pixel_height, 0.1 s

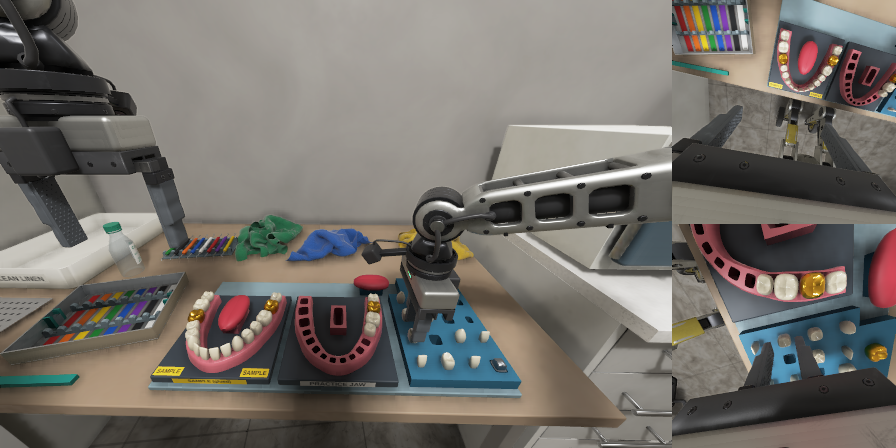R 137 325 275, 0 100 0, 2 0 100, 31. L -241 121 223, 0 100 0, 100 0 -1, 110. Base. Camera 394, 0 43 90, 100 0 0

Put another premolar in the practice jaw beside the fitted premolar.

R414325064500501500500 L122234273
